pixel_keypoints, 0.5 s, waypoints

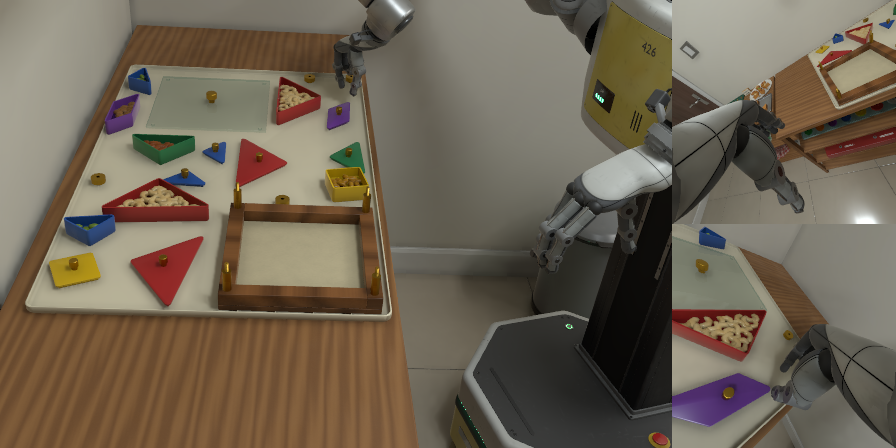R 26 -310 1787, -6 82 57, -58 -50 65, 13, tips 15 30 134, 17 72 135, 7 47 80, -11 44 71. L 314 28 1005, -6 82 57, 95 -12 28, 104, tips 9 10 133, 25 -112 135, 6 -113 135, -11 -113 131. Base. Camera 810, 6 -82 -57

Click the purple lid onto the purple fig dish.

R514199484516282483505272486t500500500i500500500m500500500r500500500 L770410500787522500703541500 B500500500
